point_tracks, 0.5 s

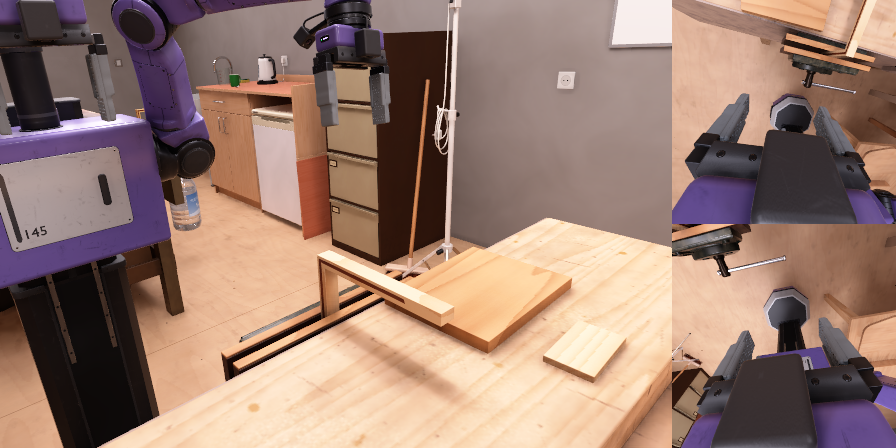R -312 -121 528, 5 93 36, -77 27 -59, 94. L 30 -159 702, 9 98 15, -75 17 -64, 94. Camera 318, -5 -93 -36
0: (26.2, -3.3, 0.485)
1: (109.7, 108.8, 0.562)
2: (-3.9, 122.2, 0.495)
10: (348.5, 31.4, 0.683)
11: (326.0, 116.7, 0.665)
12: (381.8, 115.0, 0.738)

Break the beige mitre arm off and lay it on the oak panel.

0: (26.0, -3.3, 0.485)
1: (109.6, 108.7, 0.561)
2: (-4.1, 122.1, 0.495)
10: (348.6, 63.9, 0.598)
11: (326.1, 154.3, 0.552)
12: (391.3, 158.6, 0.627)
